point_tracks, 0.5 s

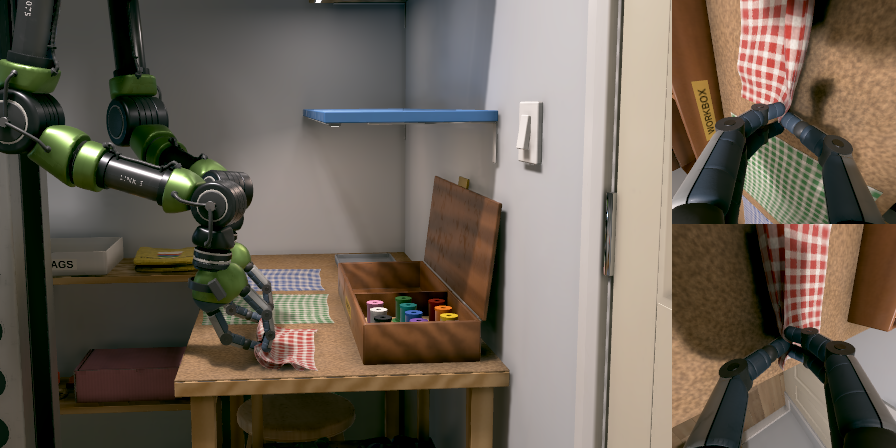R -124 193 1348, 53 83 17, 85 -53 0, 0, tips 0 -2 145, 12 9 147, -12 10 147. L -138 166 1540, 53 83 16, -85 53 0, 0, tips 0 6 145, 12 -7 147, -12 -6 147. Base. Camera 410, -1 -99 -14
0: (216.2, 281.9, 1.328)
1: (252.2, 347.1, 1.348)
2: (262.8, 340.4, 1.348)
3: (0.000, -0.002, 0.145)
4: (0.012, 0.009, 0.147)
5: (-0.012, 0.010, 0.147)
10: (223.3, 259.3, 1.520)
11: (254.8, 316.7, 1.540)
12: (264.1, 310.9, 1.539)
13: (0.000, 0.006, 0.145)
14: (0.012, -0.007, 0.147)
15: (-0.012, -0.006, 0.147)
base: (0.000, 0.000, 0.000)

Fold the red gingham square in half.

0: (213.5, 284.1, 1.326)
1: (249.2, 349.5, 1.346)
2: (259.9, 342.9, 1.346)
3: (0.000, 0.023, 0.129)
4: (0.012, -0.012, 0.136)
5: (-0.012, -0.011, 0.136)
10: (221.3, 261.2, 1.521)
11: (252.1, 318.8, 1.541)
12: (261.4, 313.1, 1.541)
13: (0.000, -0.021, 0.128)
14: (0.012, 0.016, 0.135)
15: (-0.012, 0.015, 0.135)
